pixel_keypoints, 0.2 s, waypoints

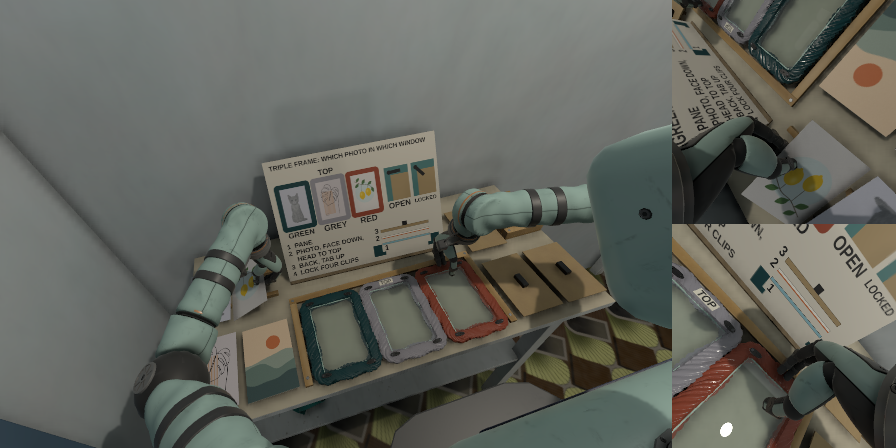R 265 102 746, 16 90 40, -22 -37 90, 35, tips 12 16 104, 17 63 105, 3 63 105. L -185 139 744, -51 66 55, -81 -15 -57, 1, tips 13 -36 104, 18 -50 105, 3 -51 105. Base. Camera 659, -7 -70 -71

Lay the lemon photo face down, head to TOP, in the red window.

R609490487615565492604551484t500500500i500499500m500499500 L443539501419584503426585498t500498499i500501499m500502500 B500501500
